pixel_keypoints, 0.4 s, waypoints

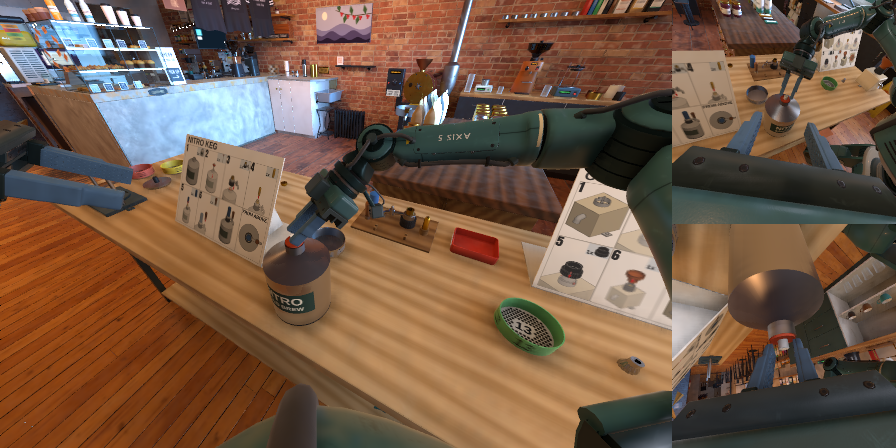R -75 17 420, -69 68 25, 29 58 -76, 26. L -261 -46 263, 74 17 65, 49 52 -70, 60. Base. Head -8 37. Camera 473, 0 -80 -60

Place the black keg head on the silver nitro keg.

R504442495458498502461525490 L110379497 B500500500
